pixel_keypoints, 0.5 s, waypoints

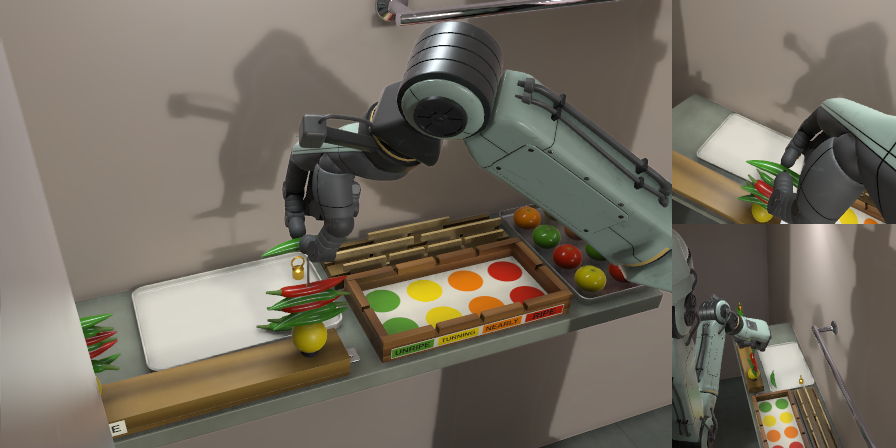R -34 24 711, -26 86 45, -36 -51 78, 1, tips 22 41 128, 24 69 131, 8 54 76, -13 52 68. Camera 1296, 1 -82 -57

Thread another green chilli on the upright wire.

R500379500474542501469530496t500503499i500497499m500499503r500499503
